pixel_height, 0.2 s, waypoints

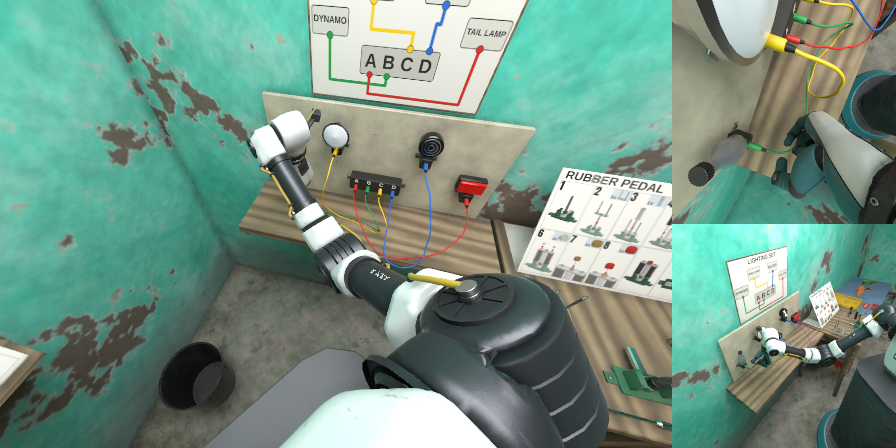R -129 494 613, -57 63 53, 63 75 -20, 9, tips 18 30 106, 17 64 108, 7 44 74, -10 40 66, -21 39 59. Base. Head -41 48. Camera 639, 2 77 64, 100 -2 0

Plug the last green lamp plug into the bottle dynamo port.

R278167177500499499501t500499500i499500500m500500499r500500500l500500499 B500500500 E502499
